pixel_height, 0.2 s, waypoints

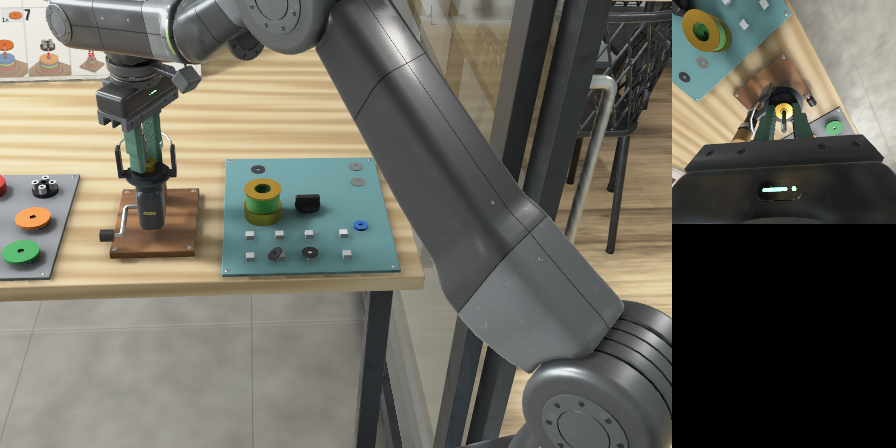R -237 598 933, 0 100 0, -44 0 -90, 23. Base. Camera 734, 3 60 80, 100 -4 0

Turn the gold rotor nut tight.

R144156137500502500515
